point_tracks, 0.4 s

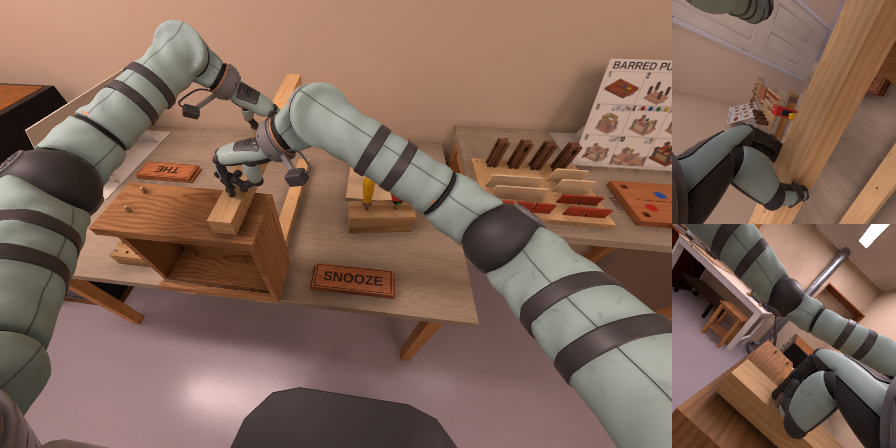R -176 -55 451, -33 63 70, -94 -29 -18, 0, tips 17 37 68, 14 41 105, 5 37 63. L -151 -215 602, 6 29 96, -99 -12 10, 34, tips 14 -14 105, 19 -61 105, 4 -61 105. Base. Head 8 44. Camera 1370, -2 -63 -78
0: (237.4, 129.2, 0.366)
1: (238.2, 192.8, 0.452)
2: (226.4, 189.1, 0.449)
3: (0.017, 0.037, 0.068)
4: (0.014, 0.041, 0.105)
5: (0.005, 0.037, 0.063)
10: (249.5, 88.0, 0.487)
11: (257.6, 127.8, 0.605)
12: (280.3, 129.7, 0.599)
13: (0.014, -0.014, 0.105)
14: (0.019, -0.061, 0.105)
15: (0.004, -0.061, 0.105)
base: (0.000, 0.000, 0.000)
head: (0.136, 0.775)

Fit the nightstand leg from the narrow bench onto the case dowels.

0: (237.9, 134.7, 0.374)
1: (239.4, 196.4, 0.460)
2: (227.8, 192.9, 0.457)
3: (0.018, 0.037, 0.068)
4: (0.014, 0.042, 0.106)
5: (0.005, 0.036, 0.063)
10: (249.5, 87.7, 0.488)
11: (257.0, 127.5, 0.605)
12: (281.1, 129.6, 0.599)
13: (0.014, -0.012, 0.105)
14: (0.019, -0.062, 0.105)
15: (0.004, -0.063, 0.105)
